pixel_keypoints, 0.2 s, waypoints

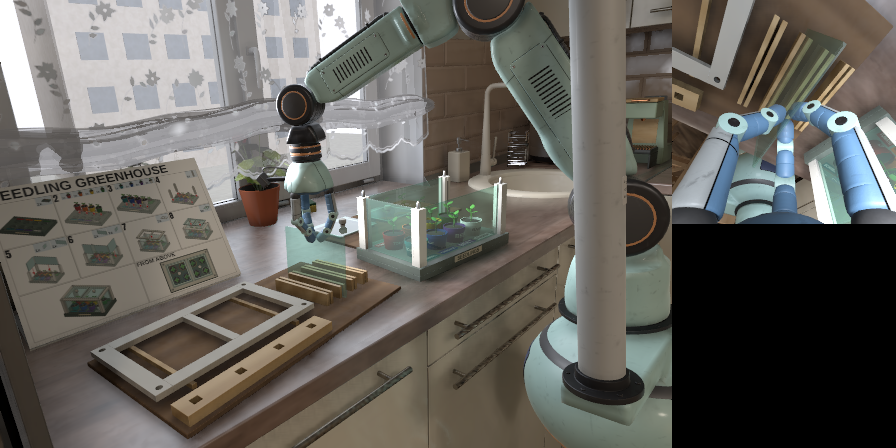R -45 21 900, 7 96 28, 63 -26 73, 6, tips 0 -6 146, 11 8 147, -11 8 147. Base. Camera 397, -7 -96 -28

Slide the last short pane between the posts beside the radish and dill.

R471426500473516503480512498t500515489i494489494m506490494 B500500500
